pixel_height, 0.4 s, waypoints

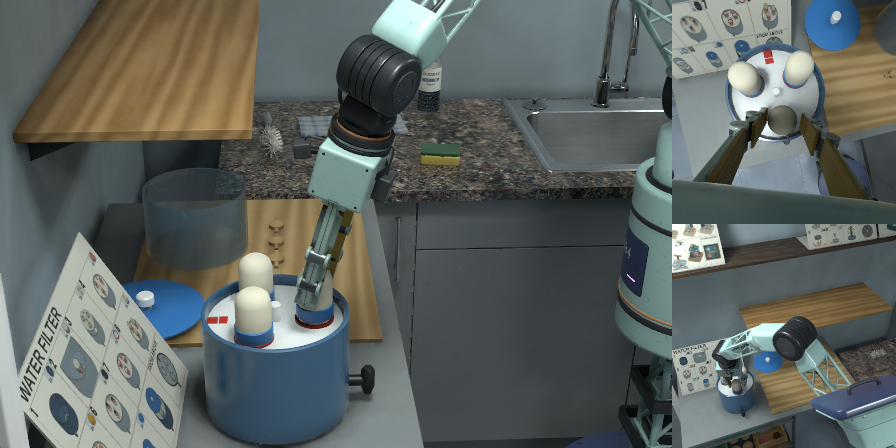R -25 734 1290, -25 97 9, 30 -1 95, 66. Camera 946, 0 45 90, 100 0 0

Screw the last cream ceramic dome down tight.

R314279212490499471474
